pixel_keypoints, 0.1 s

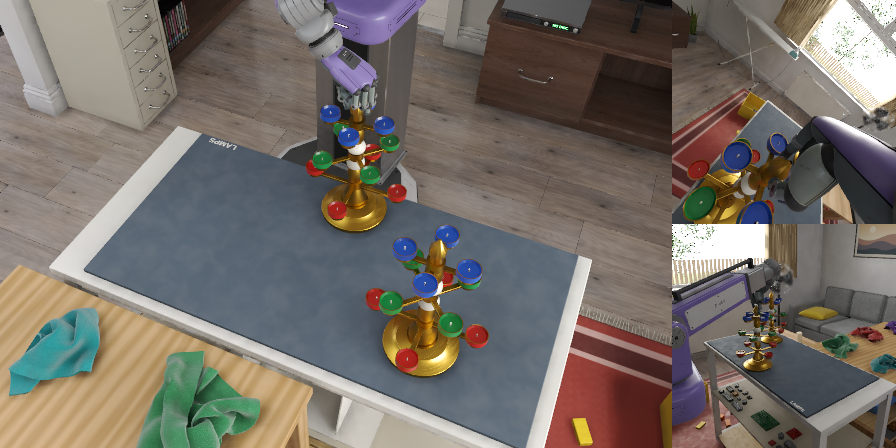R 44 -231 1323, 0 65 76, 89 34 -29, 11, tips 14 26 122, 15 67 123, 6 36 87, -9 32 78, -19 32 70. Base. Camera 1163, 0 -65 -76

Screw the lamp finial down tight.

R523247500516321499525326501t502507498i501494499m500499498r500499498l501500499 B500500500
